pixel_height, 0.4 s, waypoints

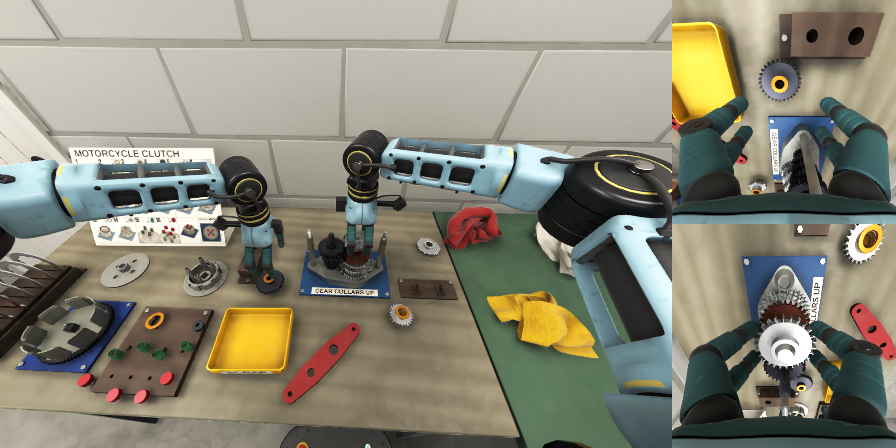R 53 410 364, 0 100 0, -4 0 -100, 51, tips 19 -33 130, 19 35 131, -19 36 131, -19 -34 131. L -161 441 330, 0 100 0, 5 0 100, 74, tips 19 45 131, 19 -45 131, -19 -45 131, -19 45 131. Base. Head -2 45. Camera 561, 0 70 71, 100 0 0

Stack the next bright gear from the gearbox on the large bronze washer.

R364228200500500500485t500509498i500484497m500483497r500517497 L292229199499500500501t500501500m500500500r500501500 B500500500
